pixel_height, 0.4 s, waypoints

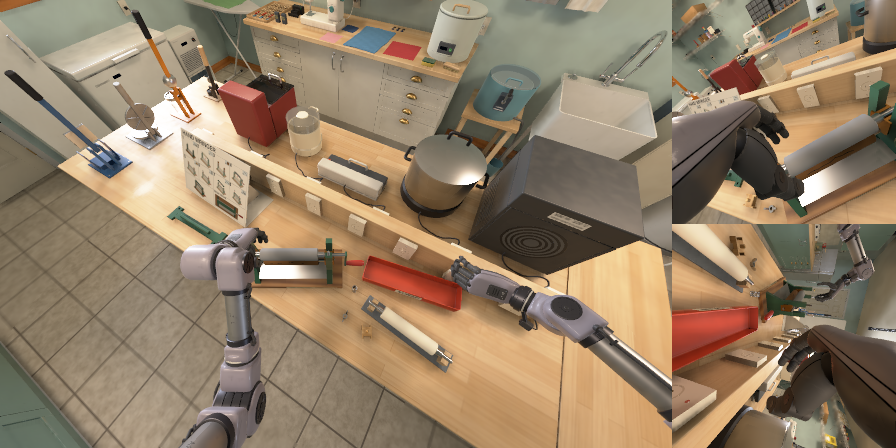R 398 663 222, 0 57 82, -100 0 0, 46, tips 15 17 124, 23 77 125, 5 77 125, -14 78 122, -35 78 109. L -232 640 271, 14 99 0, 0 0 -100, 62, tips 15 -8 125, 24 -85 126, 5 -85 125, -14 -85 121, -36 -86 109. Base. Head 0 60. Camera 902, 0 87 50, 100 0 0

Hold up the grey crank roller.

R465269239500500500499t500500500i500500500r500500500l500500500 L259251262500500500499t500500500i500500500m500500500r500500500l500500500 B529423500
